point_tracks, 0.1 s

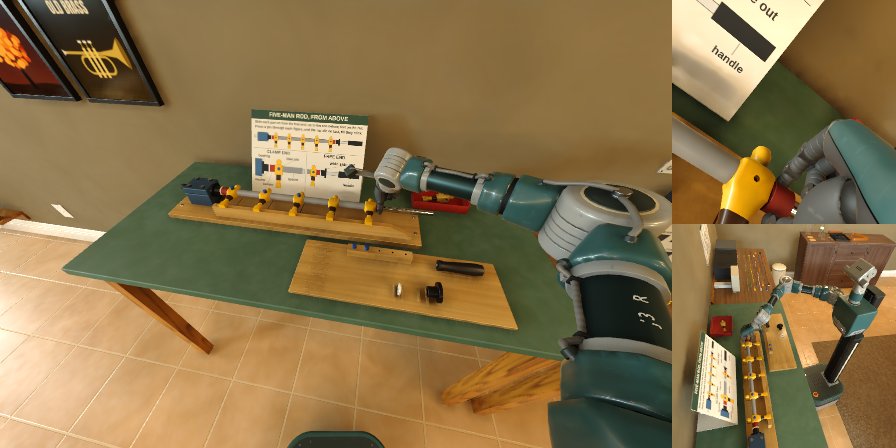R 139 -56 711, 2 72 70, 19 -69 70, 11, tips 14 28 125, 15 65 125, 6 44 69, -10 41 61, -22 40 55. Base. Head 0 44. Camera 530, 0 -72 -70
0: (383.9, 172.4, 0.627)
1: (378.7, 208.7, 0.700)
2: (379.2, 202.4, 0.722)
3: (0.014, 0.028, 0.125)
4: (0.015, 0.065, 0.125)
5: (0.006, 0.044, 0.069)
6: (-0.010, 0.041, 0.061)
7: (-0.022, 0.040, 0.055)
base: (0.000, 0.000, 0.000)
head: (-0.001, 0.768)

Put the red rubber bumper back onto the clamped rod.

0: (384.6, 172.2, 0.627)
1: (378.6, 208.4, 0.700)
2: (379.1, 202.5, 0.721)
3: (0.014, 0.027, 0.125)
4: (0.015, 0.064, 0.125)
7: (-0.021, 0.040, 0.055)
